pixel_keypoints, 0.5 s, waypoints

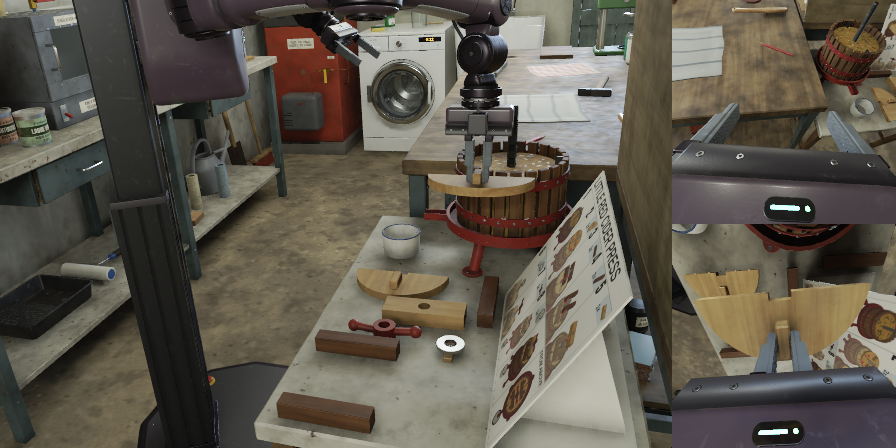R 251 -87 1068, 3 95 30, 95 6 -31, 15. L 82 -453 1633, 76 63 -14, -47 39 -79, 110. Base. Camera 624, -7 -91 -40

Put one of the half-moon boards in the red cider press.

R670274566660372560674372563 L496211500 B500500500
